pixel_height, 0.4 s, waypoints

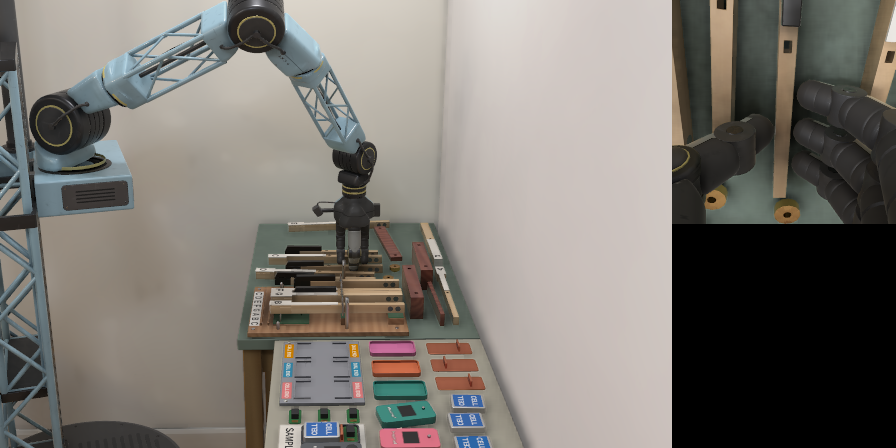R 47 799 2059, 0 100 6, -3 -6 100, 14, tips 0 -20 176, 30 18 178, 0 18 178, -30 18 178. Camera 833, 0 32 95, 100 0 0

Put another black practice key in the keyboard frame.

R352263025500500500501t500500500i500500500m500501500r500500500
